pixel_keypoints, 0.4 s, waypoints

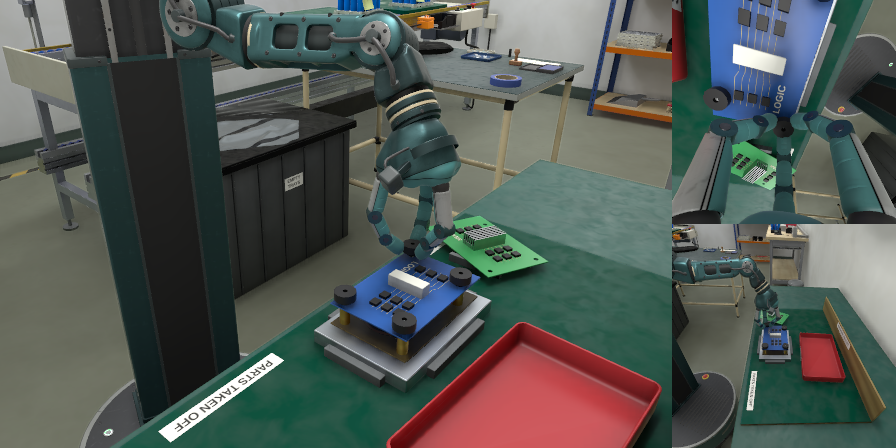R 97 24 708, 0 89 46, -55 -39 74, 19, tips 0 -18 151, 15 9 151, -15 9 151. Base. Camera 428, 0 -89 -46

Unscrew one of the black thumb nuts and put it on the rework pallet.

R580387498583527506568517487t500509496i486492492m513491492 B500500500
